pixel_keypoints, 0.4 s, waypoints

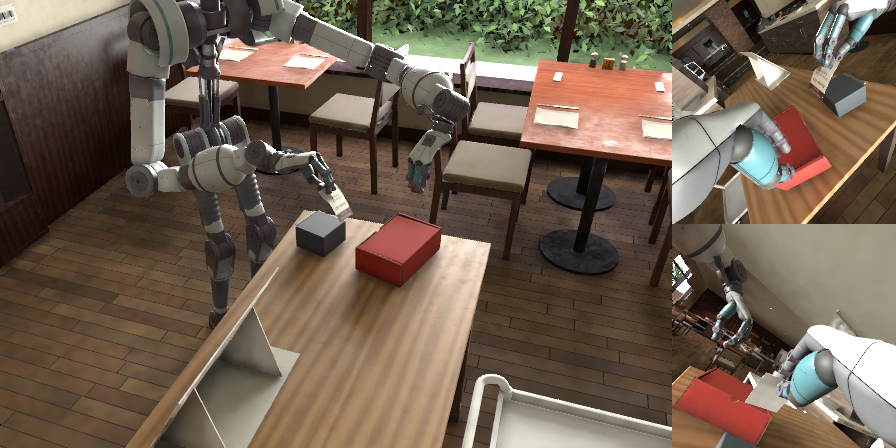R -23 -109 1840, 64 76 -5, 49 -46 -74, 0, tips 21 48 153, 29 64 154, 6 66 154. L 255 -121 1864, 0 84 54, 59 -44 68, 20, tips 21 -38 154, 30 -78 155, 6 -78 155. Base. Camera 1111, -1 -84 -54

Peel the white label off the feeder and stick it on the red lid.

R494410481519457480522452480t501508498i500495498m500496499 L587395492588443494580453490t500500500i500500500m500500500 B500500500
